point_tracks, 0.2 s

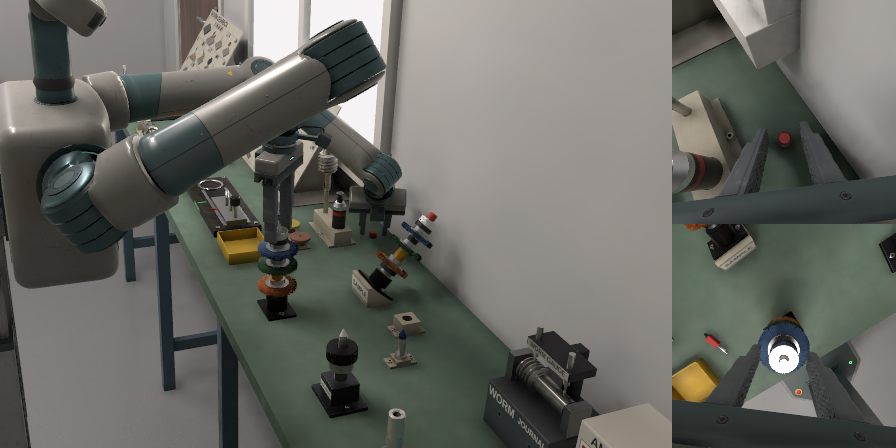R -113 9 1598, -5 90 42, -34 39 -86, 62. L 92 12 1995, -2 46 88, 100 5 0, 42. Base. Camera 1730, 5 -90 -43
0: (278.4, 170.8, 1.547)
1: (285.5, 219.8, 1.633)
2: (268.8, 236.2, 1.563)
10: (375.9, 204.2, 1.889)
11: (385.1, 228.7, 1.995)
12: (359.9, 227.3, 1.995)
base: (0.000, 0.000, 0.000)

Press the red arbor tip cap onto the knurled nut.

10: (375.8, 205.1, 1.889)
11: (385.1, 229.6, 1.995)
12: (359.8, 228.2, 1.995)
